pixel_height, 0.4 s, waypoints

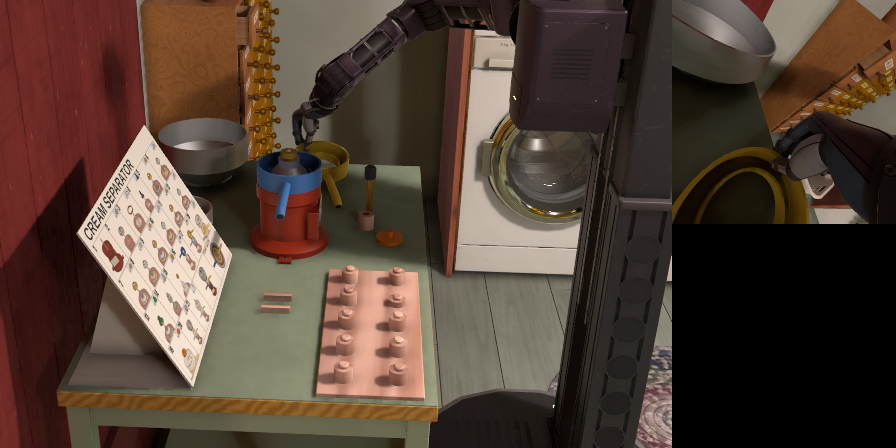R -59 839 2036, 0 100 0, -62 0 78, 0, tips 13 33 104, 20 43 105, 7 43 104, -8 34 53, -18 33 48. Base. Camera 892, 1 45 89, 100 -2 0

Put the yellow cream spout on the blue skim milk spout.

R303130098499465500500t505533480i495484492m496484491r500500498l500500497 B500500500
